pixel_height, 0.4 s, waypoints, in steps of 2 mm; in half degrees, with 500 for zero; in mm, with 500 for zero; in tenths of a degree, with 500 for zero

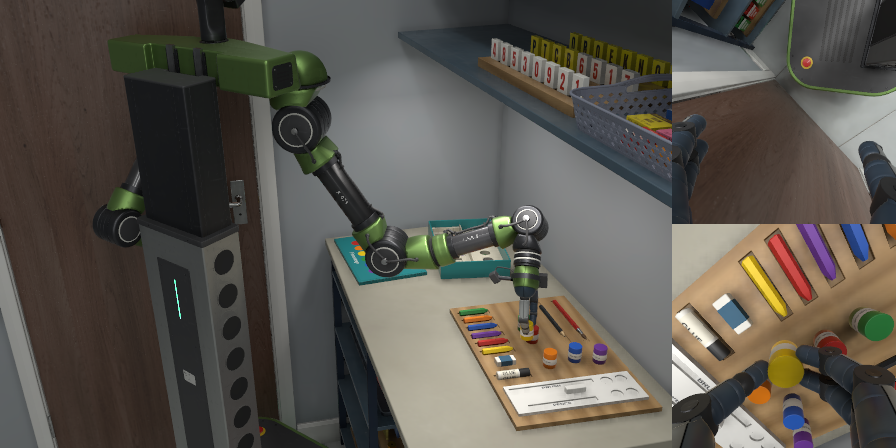R 407 914 1430, 6 100 -3, 36 0 93, 21, tips 0 -20 145, 12 19 146, -12 18 146. L -411 1088 1936, 13 98 16, -62 21 -75, 126, tips 0 75 145, 12 -74 147, -12 -74 147. Base. Camera 1857, -2 41 91, 100 4 0

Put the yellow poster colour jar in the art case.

R512281483499462496485t500510497i500491497m500492497 L218293384 B500500500
